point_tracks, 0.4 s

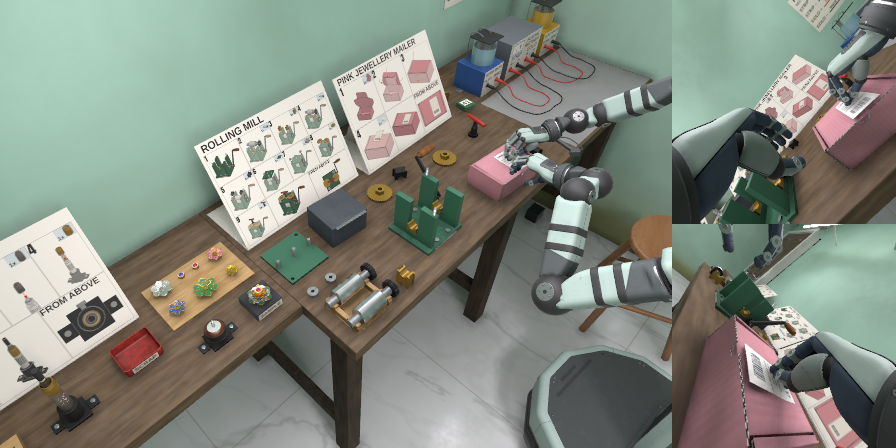R 505 -194 1438, -55 65 53, -81 -27 -52, 0, tips 10 39 102, 18 41 105, 3 42 106, -11 38 102. L 484 -126 1283, -30 29 91, 54 84 -9, 29, tips 13 -18 105, 18 -60 106, 3 -60 105, -11 -61 102. Base. Camera 996, -2 -69 -72
0: (541.1, 124.9, 1.375)
1: (511.5, 157.3, 1.443)
2: (507.2, 154.9, 1.433)
3: (0.010, 0.039, 0.102)
4: (0.018, 0.041, 0.105)
5: (0.003, 0.042, 0.106)
6: (-0.011, 0.038, 0.102)
10: (555.0, 155.0, 1.174)
11: (527.7, 182.3, 1.280)
12: (516.8, 166.5, 1.285)
13: (0.013, -0.018, 0.105)
14: (0.018, -0.060, 0.106)
15: (0.003, -0.060, 0.105)
16: (-0.011, -0.061, 0.102)
base: (0.000, 0.000, 0.000)

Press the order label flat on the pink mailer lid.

0: (548.1, 129.6, 1.365)
1: (518.2, 162.2, 1.433)
2: (513.9, 159.9, 1.423)
3: (0.013, 0.042, 0.102)
4: (0.018, 0.037, 0.103)
5: (0.003, 0.039, 0.104)
6: (-0.011, 0.042, 0.102)
10: (553.7, 155.5, 1.162)
11: (527.1, 183.8, 1.267)
12: (515.6, 168.2, 1.273)
13: (0.013, -0.019, 0.105)
base: (0.000, 0.000, 0.001)
